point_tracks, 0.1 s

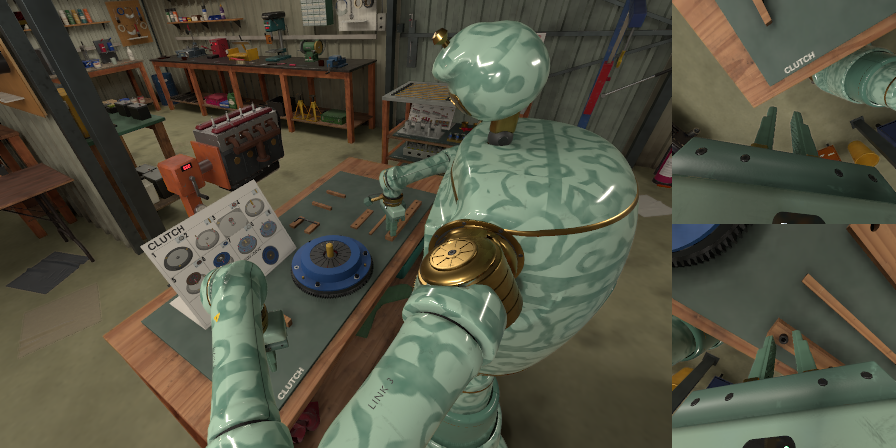R 201 22 1133, 7 80 59, -28 -55 79, 25. L -133 262 575, 7 80 59, 97 -19 14, 21. Base. Camera 750, -7 -80 -59
0: (391.4, 201.3, 1.062)
1: (392.8, 232.7, 1.115)
2: (387.7, 225.7, 1.150)
10: (247.9, 325.7, 0.504)
11: (274.3, 362.2, 0.578)
12: (251.9, 367.7, 0.572)
base: (0.000, 0.000, 0.000)

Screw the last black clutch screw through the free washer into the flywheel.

0: (391.3, 202.2, 1.063)
1: (392.7, 233.5, 1.117)
2: (387.6, 226.5, 1.152)
10: (247.8, 325.8, 0.503)
11: (274.2, 362.2, 0.578)
12: (251.8, 367.8, 0.572)
